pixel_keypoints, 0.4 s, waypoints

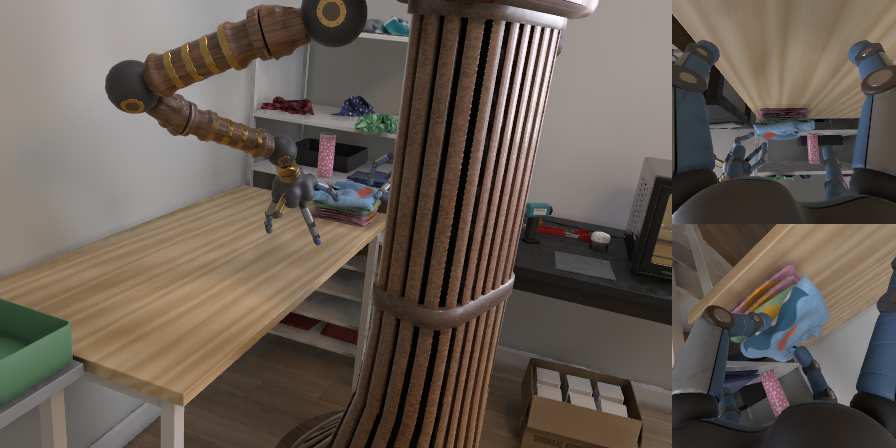R 152 -122 2046, -69 64 35, -70 -71 -7, 54, tips 0 -37 179, 146 0 158, 0 36 179, -144 0 159. L -99 -33 1740, 15 55 82, -90 42 -12, 195, tips 0 110 179, 110 0 179, 0 -110 179, -110 0 179. Base. Camera 1427, 9 -94 -32

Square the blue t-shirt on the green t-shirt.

R564403495551454495533430495t500496500i500500501m500504500r498500498 Lt500501500i500500500m500500500r500500500 B500500500
